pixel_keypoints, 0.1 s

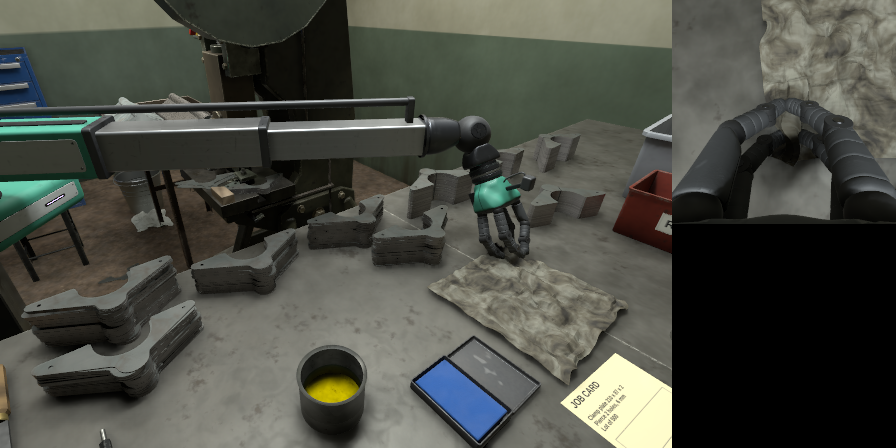R 359 51 752, 36 93 2, -80 32 -51, 0, tips 18 -4 148, 18 8 149, -18 20 146, -18 -3 146. Camera 1220, -1 -86 -52

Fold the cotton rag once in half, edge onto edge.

R655453500t500513494i500483491m500489497r500511495
